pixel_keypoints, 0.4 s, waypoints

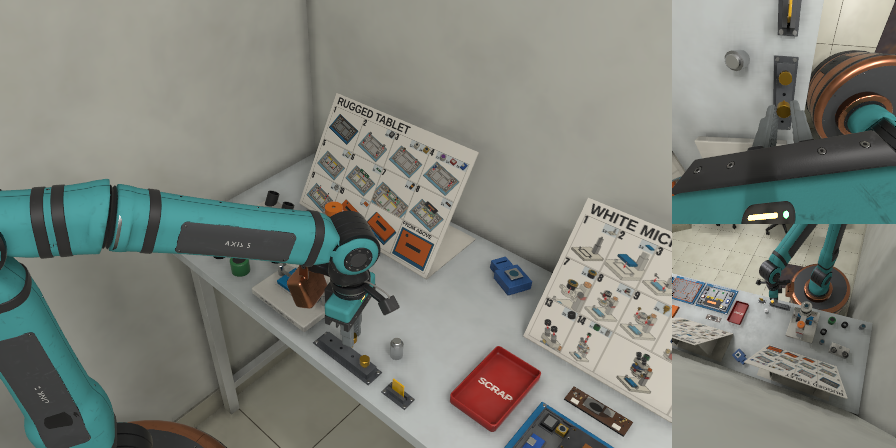R 29 206 1114, 3 78 62, -47 56 -68, 19. Base. Camera 934, -3 -78 -62

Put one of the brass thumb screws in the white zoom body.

R491464493495533493492551494 B500500500
